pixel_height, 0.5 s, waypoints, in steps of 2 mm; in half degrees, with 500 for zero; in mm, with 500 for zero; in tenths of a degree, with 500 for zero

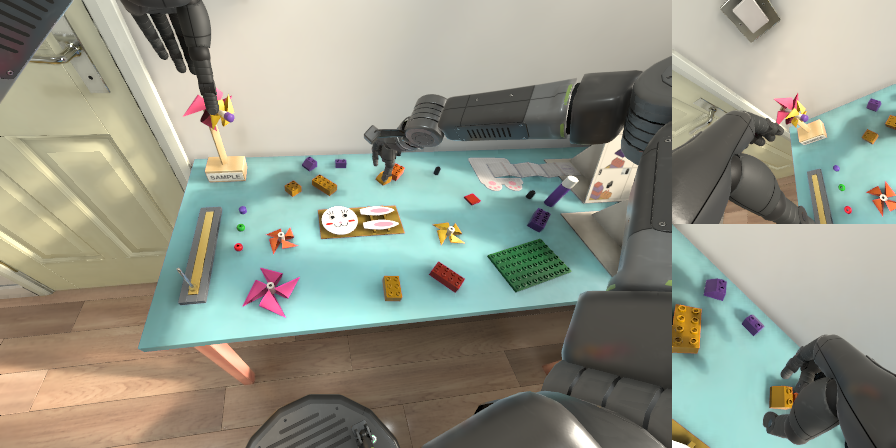R 142 461 551, 0 100 0, -28 0 96, 28, tips 15 17 125, 15 76 125, 6 44 74, -10 41 66, -21 39 60. L -164 179 373, 0 100 0, 38 0 -92, 96, tips 15 12 123, 21 -106 124, 4 -106 125, -13 -107 122, -28 -104 102. Base. Camera 1268, 5 78 62, 100 -6 0

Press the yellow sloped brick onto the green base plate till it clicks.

R387160405499461500500t500499500i500501500m500500500r500499501l500500500 L205081545500500500500 B500501500
